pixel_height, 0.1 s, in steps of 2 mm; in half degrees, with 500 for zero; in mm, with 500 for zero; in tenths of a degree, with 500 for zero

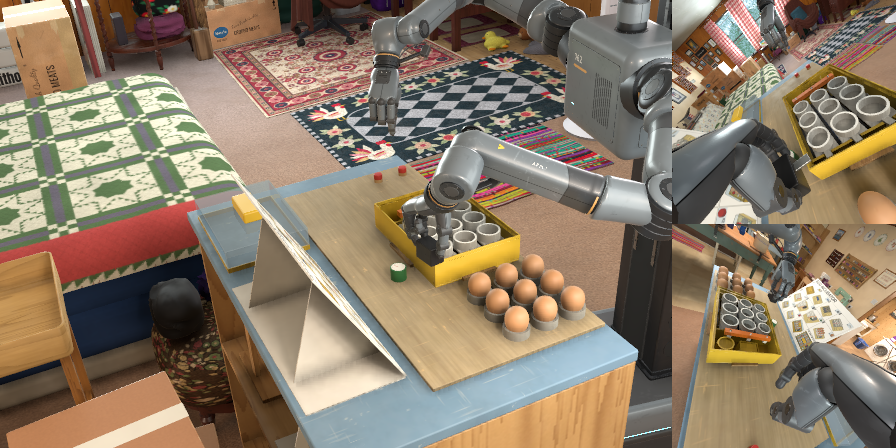R 67 741 1681, 0 100 0, -29 0 -96, 9, tips 17 29 123, 25 64 125, 6 44 75, -13 40 66. L 112 793 1232, -1 100 0, 52 0 -86, 45, tips 16 -15 124, 26 -76 125, 6 -76 125, -14 -42 56. Base. Camera 1704, -4 51 86, 100 9 0

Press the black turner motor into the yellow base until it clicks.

R389125481500500500501t500500500i500500500m500500500r500500500 L427231455500528500485t502480497i499511498m500511497r500500500 B500500500
